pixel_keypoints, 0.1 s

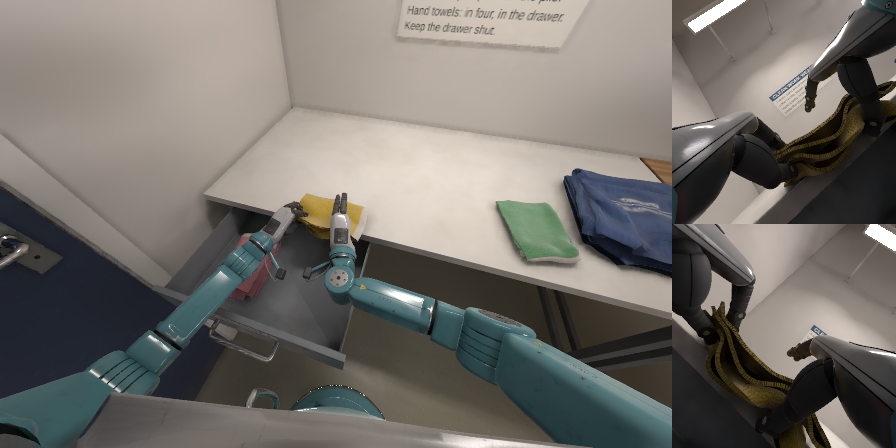R 10 -9 662, 5 -21 98, 4 -98 -21, 96, tips 15 0 125, 22 116 119, 4 123 122. L -101 -23 672, 43 -17 88, -30 90 32, 5, tips 14 -35 124, 22 -54 127, 2 -55 127. Base. Head 5 50. Camera 1350, 0 -64 -77

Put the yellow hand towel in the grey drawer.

R501509491t500500499i500503499m500500500 L439497500465491498467484502t506462481i497529485m503516491 B500500500
